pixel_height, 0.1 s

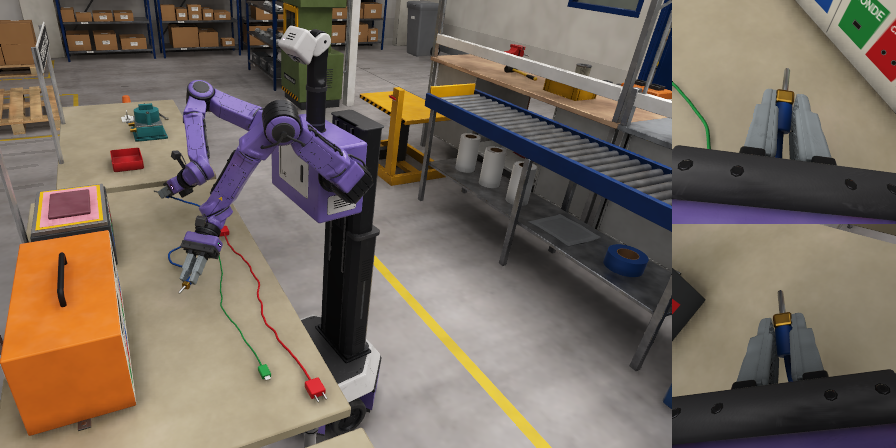R -554 782 1550, -72 59 38, 47 0 89, 17. L -353 796 1080, -22 57 -79, -96 1 27, 17. Base. Camera 871, 2 49 87, 100 -5 0

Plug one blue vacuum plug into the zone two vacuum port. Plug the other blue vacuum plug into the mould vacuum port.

R162199089499477501483 L181275076500524501483
